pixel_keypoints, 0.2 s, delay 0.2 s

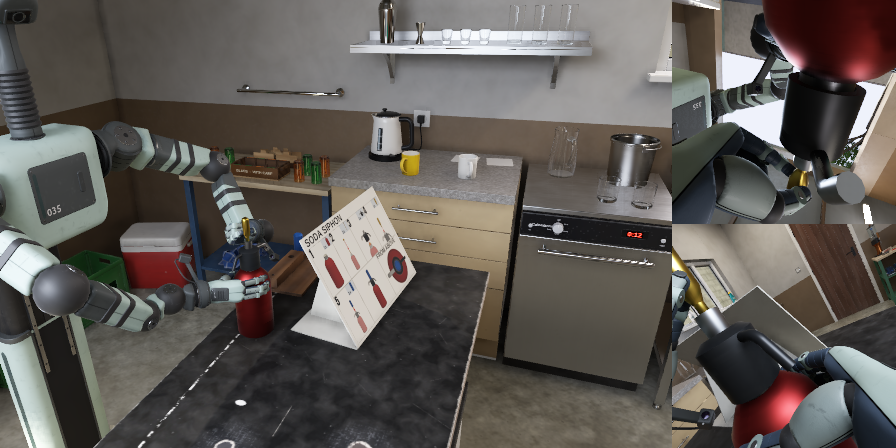R -216 131 1290, 41 -24 88, 91 15 -39, 76, tips 13 -2 105, 19 82 105, 4 89 105, -9 92 102. L -217 19 1253, 41 -21 -89, 87 -22 45, 5, tips 14 -27 104, 13 -52 105, 6 -37 53, -9 -36 47. Base. Camera 788, -2 -92 -40

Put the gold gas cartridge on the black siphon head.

R384606500400576498427584502t497535498i497483501m499491501r501493502 L399525502413511501407514503t501490497i501511497m500500500r500500500 B500500500
